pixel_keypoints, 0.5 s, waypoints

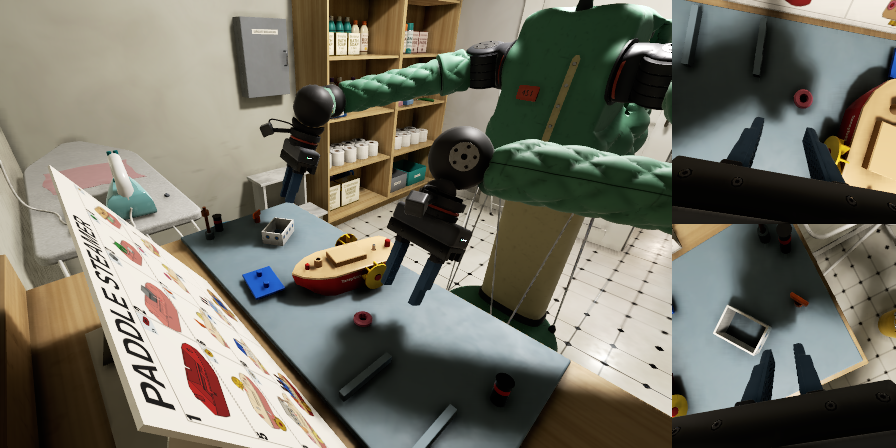R -114 -69 782, -32 89 32, -45 -44 78, 24. L 103 97 511, -35 91 21, -59 -39 71, 48. Camera 1300, 1 -88 -48

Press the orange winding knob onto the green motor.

R460381559447454528437446519 L614509501551581501575622485
